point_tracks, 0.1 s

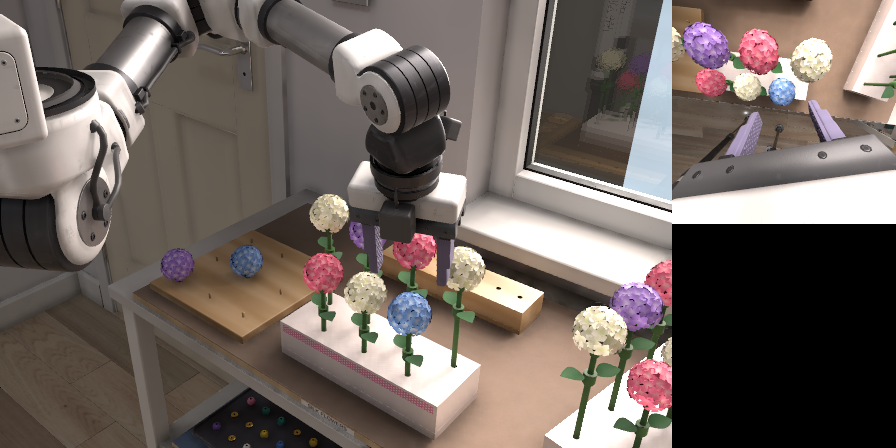R 81 46 777, 9 74 66, 93 17 -32, 66. Base. Camera 1408, 0 -88 -48
0: (405.5, 180.0, 0.697)
1: (371.3, 257.8, 0.790)
2: (446.3, 272.4, 0.763)
base: (0.000, 0.000, 0.000)

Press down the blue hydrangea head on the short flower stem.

0: (420.1, 143.4, 0.683)
1: (379.1, 231.2, 0.771)
2: (457.7, 241.3, 0.751)
